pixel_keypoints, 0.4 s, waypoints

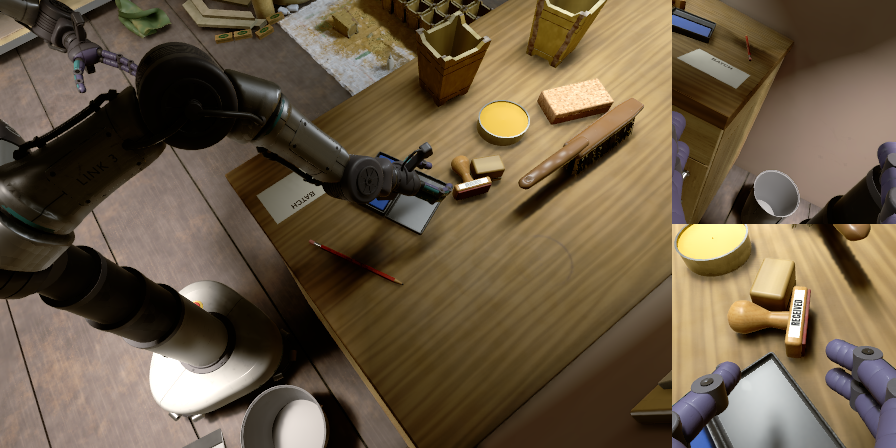R 155 -71 628, 78 -7 62, 42 79 -44, 39, tips 0 -26 96, 8 24 97, -8 24 97. L -395 -254 706, 70 68 -21, -66 51 -55, 83, tips 0 50 96, 8 -49 97, -8 -49 97. Camera 628, -10 -45 -89

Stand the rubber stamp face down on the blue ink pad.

R557428569606416547621463544t500499500i500502500m500502500
